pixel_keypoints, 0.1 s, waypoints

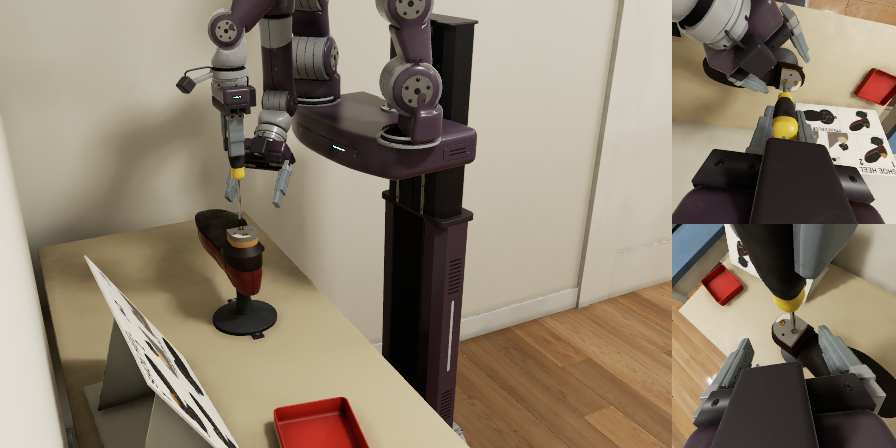R -168 -54 1424, -21 92 -33, -95 -12 29, 94. L -198 -150 1353, 0 92 40, 40 36 -84, 29. Base. Camera 795, -1 -92 -40

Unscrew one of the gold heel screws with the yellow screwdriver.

R431381500 L395298501402391512394388489 B501500500
